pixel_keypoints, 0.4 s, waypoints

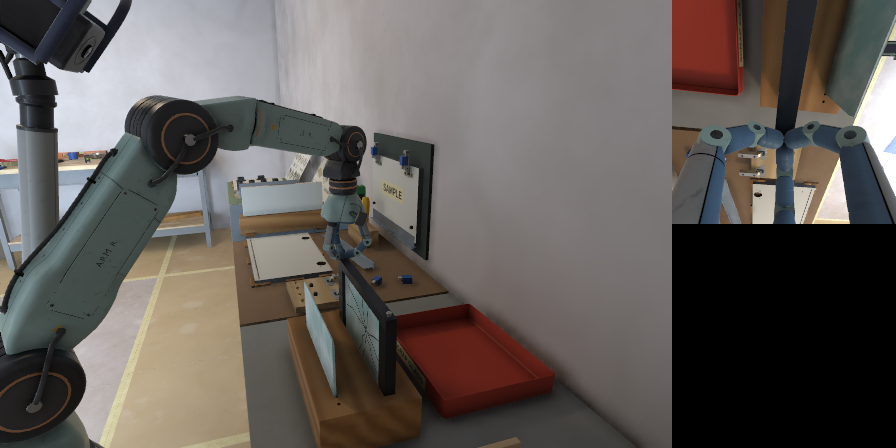R 17 75 885, 1 95 31, -99 -3 13, 3, tips 0 -10 132, 8 5 132, -8 6 132. Base. Camera 1374, -2 -95 -30

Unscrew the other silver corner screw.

R506472500513547511501551490t500497500i502502500m497501500 B499500500
